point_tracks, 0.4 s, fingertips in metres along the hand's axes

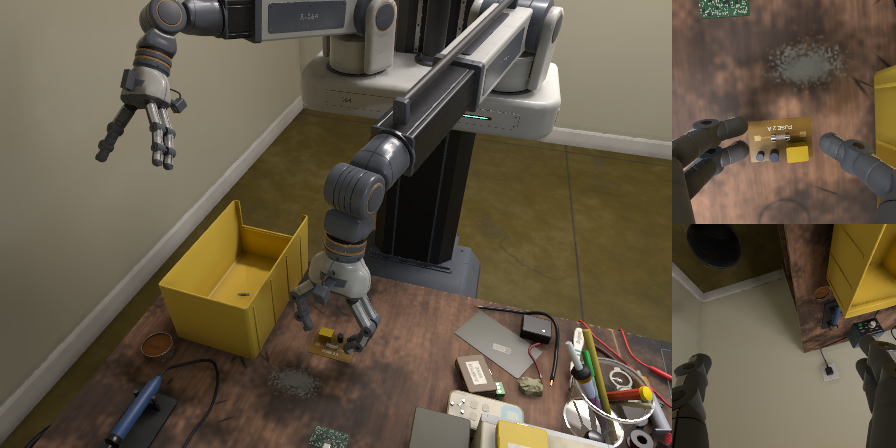R -342 -114 803, -18 98 -8, 88 13 -46, 126, tips 0 -75 146, 12 74 147, -12 74 147. L -11 175 749, -15 90 41, -90 -30 33, 58, tips 0 38 136, 12 -37 138, -12 -37 137. Camera 638, 0 -79 -62
0: (146.4, 86.8, 0.812)
1: (102.3, 152.5, 0.836)
2: (162.2, 158.0, 0.769)
3 thumb: (0.000, -0.075, 0.146)
4 index: (0.012, 0.074, 0.147)
5 middle: (-0.012, 0.074, 0.147)
10: (339.7, 268.8, 0.700)
11: (306.3, 325.7, 0.762)
12: (350.9, 344.4, 0.736)
13 thumb: (0.000, 0.038, 0.136)
14 index: (0.012, -0.037, 0.138)
15 middle: (-0.012, -0.037, 0.137)

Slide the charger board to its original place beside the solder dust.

0: (146.4, 86.8, 0.812)
1: (102.4, 152.6, 0.836)
2: (162.3, 158.1, 0.770)
3 thumb: (0.000, -0.076, 0.146)
10: (357.3, 265.5, 0.711)
11: (319.4, 322.3, 0.768)
12: (359.9, 345.9, 0.731)
13 thumb: (0.000, 0.037, 0.135)
15 middle: (-0.012, -0.038, 0.138)
